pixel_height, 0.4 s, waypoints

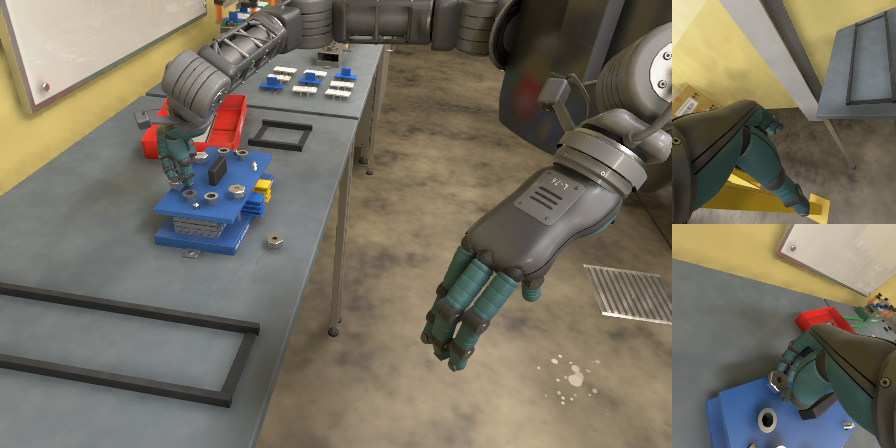R -249 445 780, 2 100 0, -55 1 83, 12, tips 4 34 122, 23 64 124, 5 57 123, -11 43 56. L 149 305 325, 0 100 0, 85 0 53, 96, tips 15 12 123, 21 -106 124, 4 -106 125, -12 -107 122. Base. Camera 533, 3 56 83, 100 -5 0

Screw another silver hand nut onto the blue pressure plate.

R174176091500538502503t501497501i500503500m500502500r500500500 L483311229500500500500 B500500500
